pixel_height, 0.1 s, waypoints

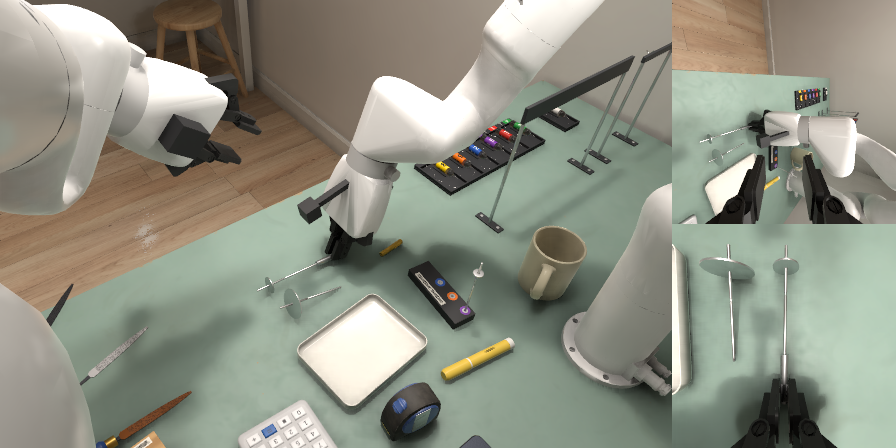R 31 636 591, -26 94 -20, -59 0 80, 8. L -112 381 527, 56 64 52, 56 -76 34, 38. Camera 668, 3 71 71, 100 -4 0

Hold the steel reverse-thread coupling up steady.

R340209100488497514493 L230135287451443454500
